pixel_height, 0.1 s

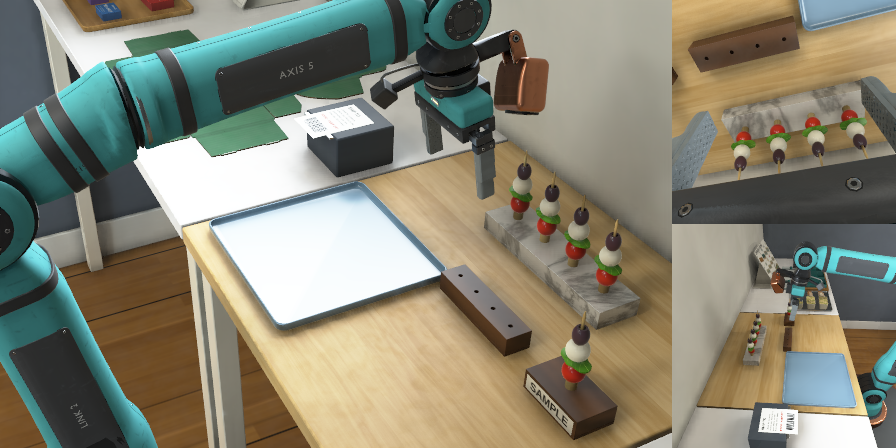R 156 616 1027, 16 98 9, -44 -1 90, 110. Camera 834, 0 57 82, 100 0 0

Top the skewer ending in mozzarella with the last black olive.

R447173217499499500500
